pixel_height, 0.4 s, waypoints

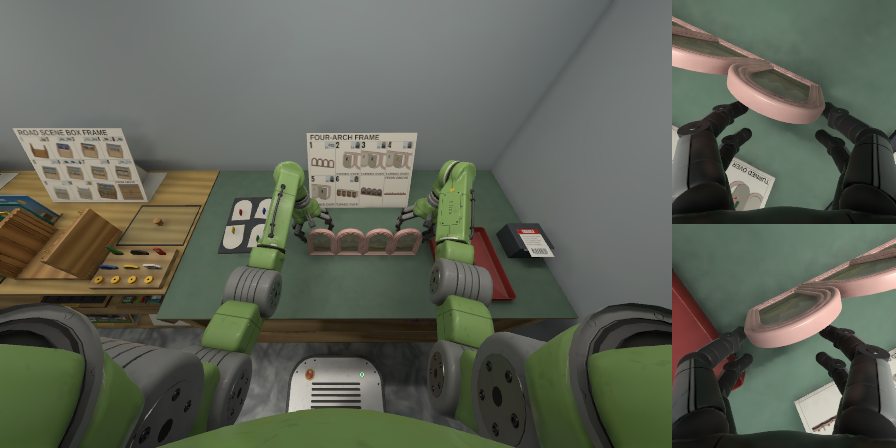R 271 665 446, -22 97 -5, -90 -19 39, 79, tips 18 -48 147, 18 47 147, -18 47 147, -18 -47 147. L -73 666 446, 22 97 -5, -91 19 -38, 80, tips 18 48 147, 18 -48 147, -18 -48 147, -18 48 147. Base. Head 0 54. Camera 755, 0 81 58, 100 0 0

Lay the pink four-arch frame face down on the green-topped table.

R409230089500500500490t500501500i500500500m500500500r500500500 L317230089500500500490t500498500i500499500m500499500r500501500 B500500500
